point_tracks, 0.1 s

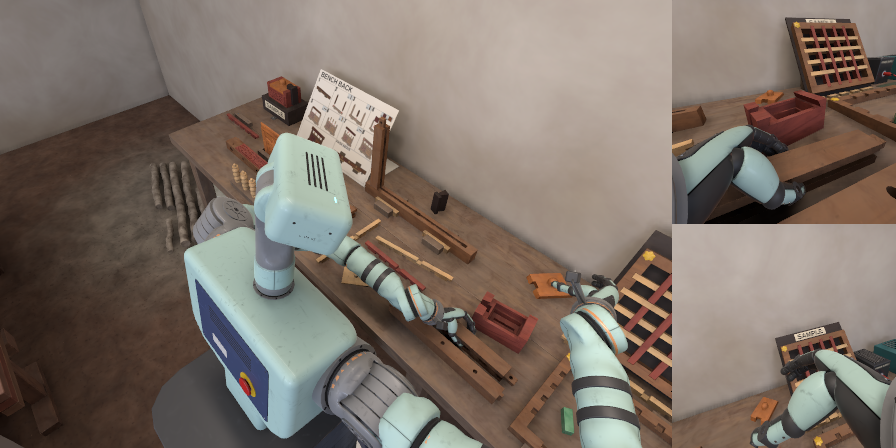R 476 117 801, -8 -19 98, 99 -8 7, 70, tips 12 -2 105, 20 81 105, 5 81 105. L 339 301 1067, 43 88 22, -75 48 -46, 28, tips 13 -20 104, 20 -60 106, 5 -61 105. Base. Camera 1001, 0 -69 -72
0: (623.4, 305.7, 0.683)
1: (554.3, 284.0, 0.798)
2: (598.0, 280.0, 0.804)
3: (0.012, -0.002, 0.105)
4: (0.020, 0.081, 0.105)
5: (0.005, 0.081, 0.105)
10: (447.4, 299.2, 1.041)
11: (458.5, 343.0, 1.056)
12: (469.6, 331.9, 1.078)
13: (0.013, -0.020, 0.104)
14: (0.020, -0.060, 0.106)
15: (0.005, -0.061, 0.105)
base: (0.000, 0.000, 0.000)

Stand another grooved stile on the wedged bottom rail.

0: (623.3, 305.8, 0.683)
1: (554.3, 284.1, 0.798)
2: (597.9, 280.1, 0.804)
3: (0.013, -0.002, 0.104)
10: (448.3, 296.1, 1.030)
11: (461.2, 338.6, 1.049)
12: (469.0, 330.9, 1.064)
13: (0.015, -0.039, 0.099)
14: (0.019, -0.049, 0.103)
15: (0.005, -0.050, 0.102)
